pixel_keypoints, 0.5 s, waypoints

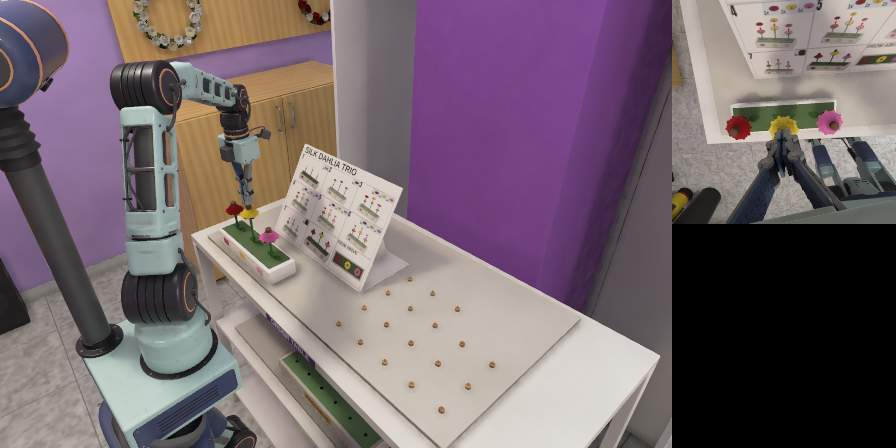R -248 -74 1274, 4 85 53, 77 31 -56, 0. Base. Camera 819, -4 -85 -53

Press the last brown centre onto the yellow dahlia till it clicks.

R404396497406453503416460491
